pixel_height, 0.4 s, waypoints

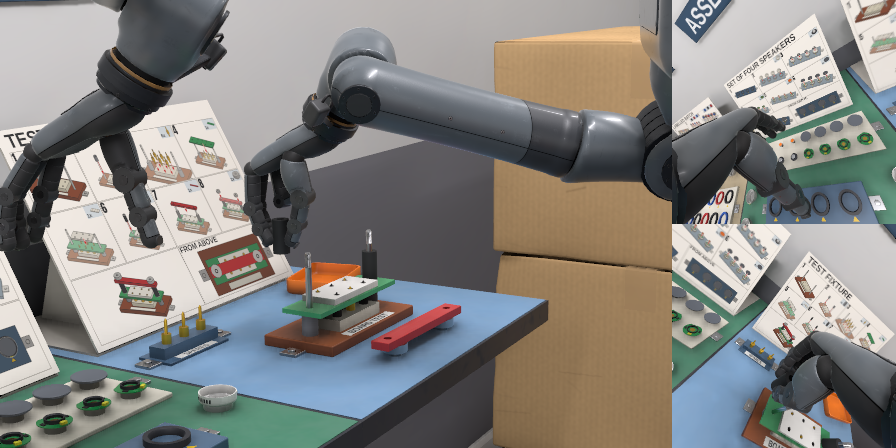R -72 271 1250, -1 100 0, -84 -1 53, 12, tips 16 31 123, 25 59 124, 6 60 124, -13 41 57. L -227 203 962, 0 100 0, 98 0 -22, 96, tips 17 13 122, 29 -106 123, 6 -107 125, -18 -107 121. Camera 419, -1 20 98, 100 3 0

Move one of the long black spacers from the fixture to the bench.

R267301072500500500488t501510498i500495499m500495498r500501499 L087231217500500500500
